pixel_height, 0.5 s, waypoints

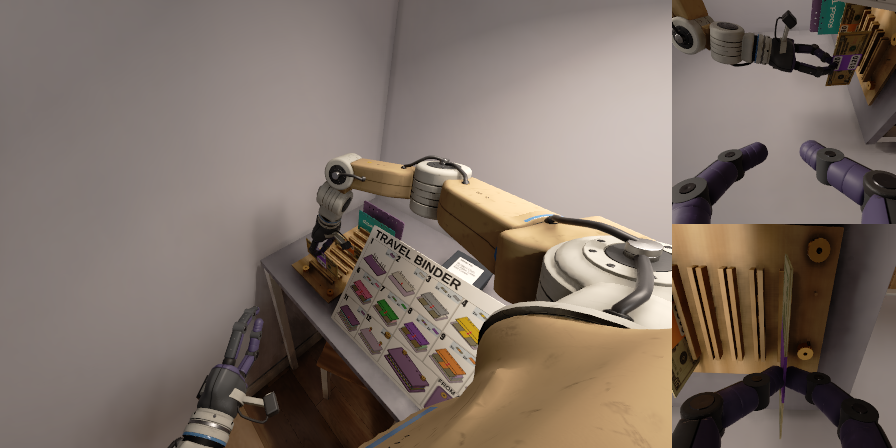R -45 553 546, -18 96 20, -75 -1 -66, 0, tips 0 -6 144, 0 5 145. L -150 439 252, 15 0 99, 0 100 0, 24, tips 0 20 146, 0 -20 147. Base. Head -40 39. Camera 668, 0 63 77, 100 0 0

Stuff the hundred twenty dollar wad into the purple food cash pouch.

R295255141484517541501t500528481i500459467 L255319229500500500499t500501500i500499499 B500500500 E501500
